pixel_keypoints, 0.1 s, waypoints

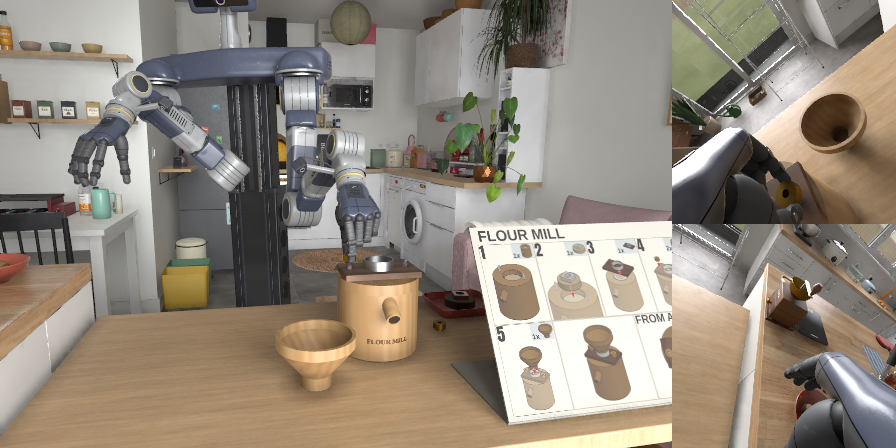R -483 -95 986, -2 99 12, -18 11 -98, 96, tips 15 -12 123, 21 106 124, 4 106 125, -13 107 122, -28 104 102. L 26 60 895, -1 99 16, -20 -16 97, 11, tips 15 -28 124, 15 -64 125, 6 -45 63, -10 -43 56, -22 -42 51. Base. Camera 401, 0 -99 -17

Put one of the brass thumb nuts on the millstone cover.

R272347499291432500256434500 L513455500511545495513549507t501486496i502514496m500500500r500500500l500500500 B500500500
